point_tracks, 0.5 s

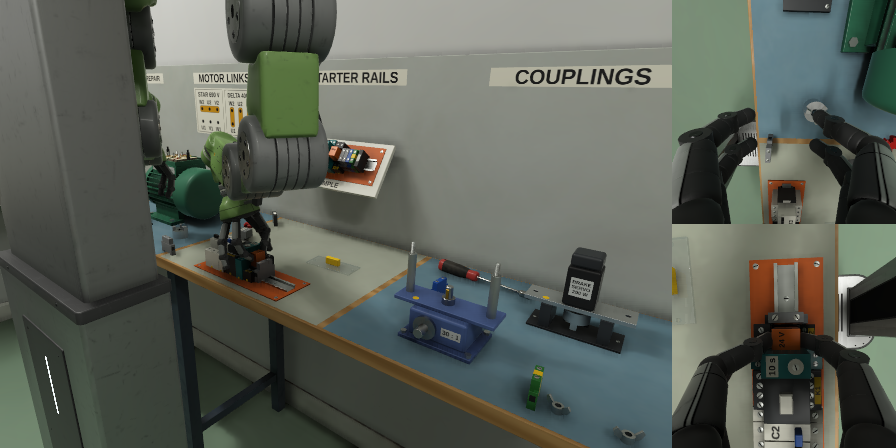R -201 71 1027, 27 96 11, -61 26 -75, 20, tips 20 -16 144, 18 21 146, -18 68 148, -18 -68 148. L -530 -84 1228, -2 95 30, 62 -23 75, 61, tips 19 38 147, 18 -39 147, -18 -39 147, -18 38 147. Base. Camera 439, 1 -95 -30
0: (236.8, 204.7, 1.013)
1: (257.8, 250.1, 1.042)
2: (245.1, 255.3, 1.012)
3: (0.020, -0.016, 0.144)
4: (0.018, 0.021, 0.146)
5: (-0.018, 0.068, 0.148)
6: (-0.018, -0.068, 0.148)
10: (146.1, 152.0, 1.192)
11: (163.9, 191.4, 1.259)
12: (137.4, 196.3, 1.198)
13: (0.019, 0.038, 0.147)
14: (0.018, -0.039, 0.147)
15: (-0.018, -0.039, 0.147)
16: (-0.018, 0.038, 0.147)
base: (0.000, 0.000, 0.000)

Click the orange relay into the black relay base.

0: (238.0, 203.7, 1.010)
1: (255.9, 250.5, 1.032)
2: (247.7, 253.7, 1.013)
3: (0.019, 0.006, 0.134)
4: (0.018, -0.023, 0.122)
5: (-0.018, 0.074, 0.146)
6: (-0.018, -0.074, 0.146)
10: (146.7, 152.4, 1.196)
11: (164.4, 191.7, 1.263)
12: (137.8, 196.6, 1.202)
base: (0.000, 0.000, 0.001)
